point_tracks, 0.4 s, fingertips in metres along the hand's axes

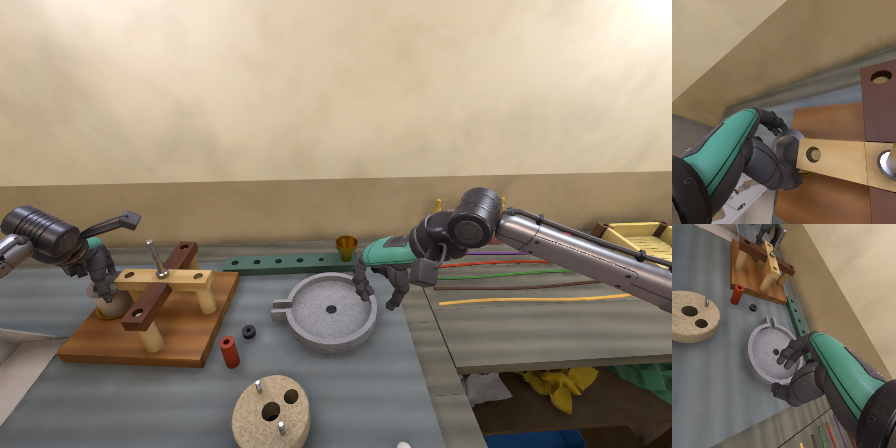R 73 125 514, -1 83 56, -81 -33 48, 28, tips 15 25 125, 24 68 125, 6 68 125, -10 40 66, -22 40 59. L -464 118 613, -3 83 55, 55 47 -69, 70, tips 15 -4 124, 24 -90 126, 6 -89 125, -10 -41 60, -22 -41 54. Base. Head -4 29. Camera 552, 1 -83 -56
0: (384.8, 240.1, 0.446)
1: (390.6, 302.9, 0.502)
2: (365.6, 290.1, 0.525)
3 thumb: (0.015, 0.025, 0.125)
4 index: (0.024, 0.068, 0.125)
5 middle: (0.006, 0.068, 0.125)
6 ring: (-0.010, 0.040, 0.066)
7 little: (-0.022, 0.040, 0.059)
10: (79.7, 233.1, 0.546)
11: (106.6, 295.6, 0.582)
12: (105.1, 268.5, 0.644)
13 thumb: (0.015, -0.004, 0.124)
14 index: (0.024, -0.090, 0.126)
15 middle: (0.006, -0.089, 0.125)
16 ring: (-0.010, -0.041, 0.060)
17 little: (-0.022, -0.041, 0.054)
base: (0.000, 0.000, 0.000)
head: (-0.068, 0.508)

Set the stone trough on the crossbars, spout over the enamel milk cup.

0: (374.0, 267.9, 0.515)
1: (380.2, 320.5, 0.570)
2: (358.5, 308.5, 0.594)
3 thumb: (0.015, 0.026, 0.124)
10: (74.5, 211.7, 0.523)
11: (103.4, 279.8, 0.555)
12: (101.2, 250.4, 0.624)
13 thumb: (0.015, -0.002, 0.124)
14 index: (0.024, -0.093, 0.126)
15 middle: (0.006, -0.092, 0.125)
16 ring: (-0.010, -0.041, 0.064)
17 little: (-0.021, -0.040, 0.058)
head: (-0.068, 0.510)
